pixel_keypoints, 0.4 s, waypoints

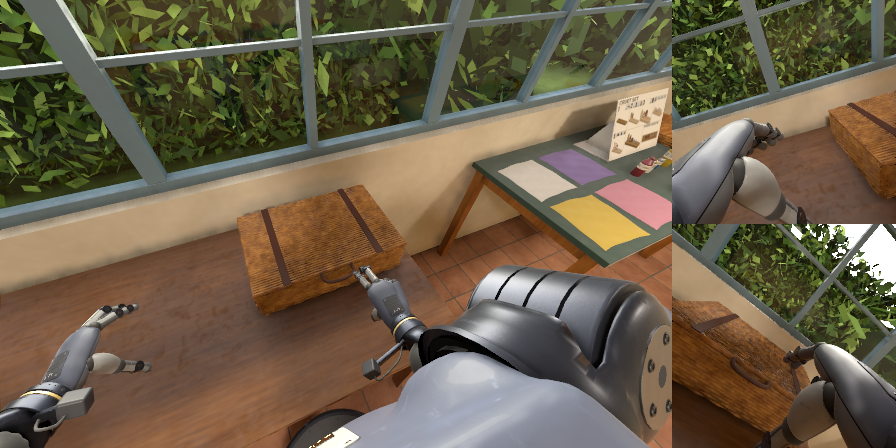R 77 177 639, -21 17 96, -32 -94 9, 96, tips 15 -13 123, 23 106 124, 6 106 125, -10 40 66, -21 39 60. L -381 217 490, 21 21 95, 47 83 -29, 96, tips 15 12 123, 21 -105 124, 4 -106 125, -12 -107 121, -27 -101 104. Base. Head -35 48. Camera 791, 0 -67 -74

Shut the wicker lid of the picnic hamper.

done
